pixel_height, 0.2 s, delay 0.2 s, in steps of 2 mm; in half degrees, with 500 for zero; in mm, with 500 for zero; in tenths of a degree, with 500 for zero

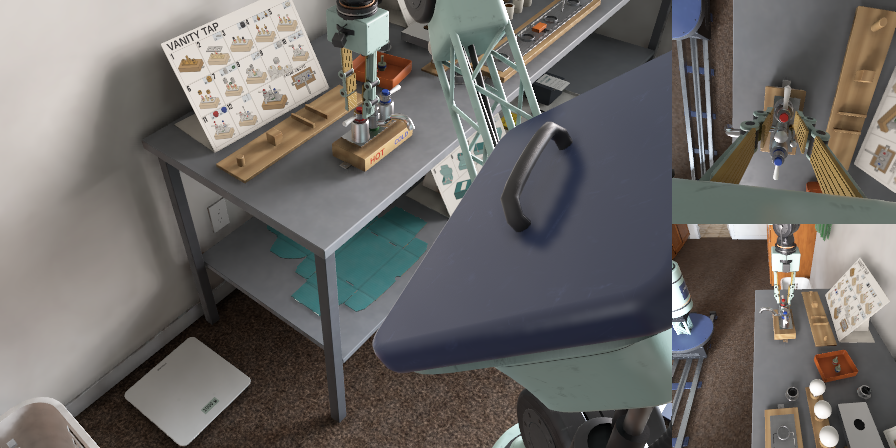R 14 887 1356, 0 100 0, -74 0 67, 42. Base. Camera 1842, -3 69 72, 100 5 0

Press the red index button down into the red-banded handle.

R358097486
